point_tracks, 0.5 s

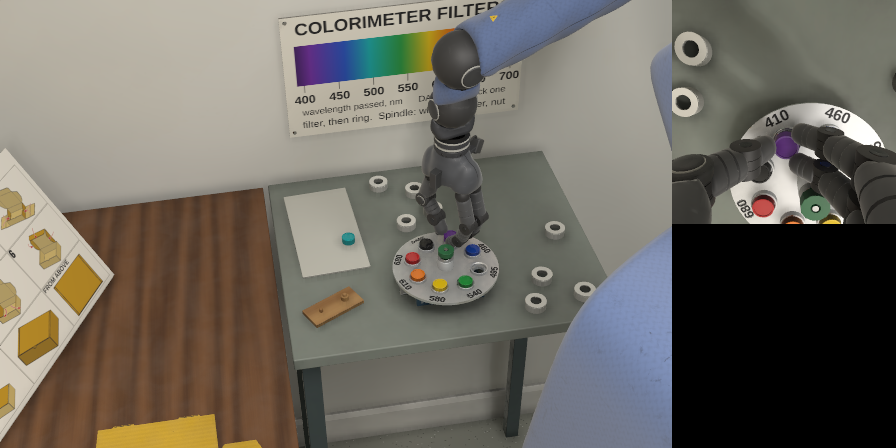R 201 10 1766, 5 77 64, 72 41 -56, 12, tips 0 -19 177, 15 16 178, -15 16 178. Camera 1226, -5 -77 -64
0: (450.1, 174.5, 1.689)
1: (441.6, 224.8, 1.775)
2: (456.0, 232.5, 1.757)
3: (0.000, -0.019, 0.177)
4: (0.015, 0.016, 0.178)
5: (-0.015, 0.016, 0.178)

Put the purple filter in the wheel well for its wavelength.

0: (450.5, 176.9, 1.690)
1: (444.6, 228.6, 1.772)
2: (453.5, 233.3, 1.761)
3: (0.000, -0.011, 0.174)
4: (0.015, 0.010, 0.176)
5: (-0.015, 0.011, 0.176)
